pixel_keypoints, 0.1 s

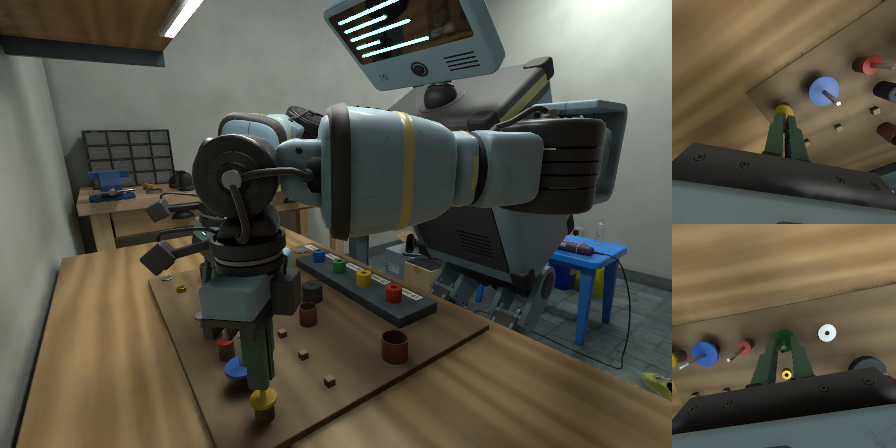R -188 119 516, -17 98 13, -61 -21 77, 20. L -79 156 359, 3 97 26, 17 -26 95, 5. Base. Camera 308, -3 -97 -25

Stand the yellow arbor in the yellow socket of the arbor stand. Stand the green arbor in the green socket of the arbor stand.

R386500500378619515374611485 L415560499428710493421729505
